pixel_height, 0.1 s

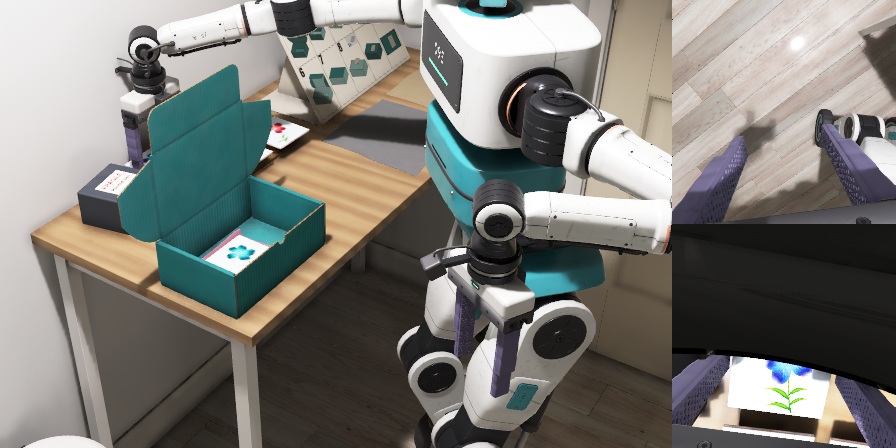R -373 1066 1776, 0 100 0, 54 0 84, 109. L 198 933 1001, 0 100 0, -46 0 89, 78. Base. Camera 1106, 0 57 82, 100 0 0

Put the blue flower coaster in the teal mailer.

R157158041500500500479 L480366174 B500500500
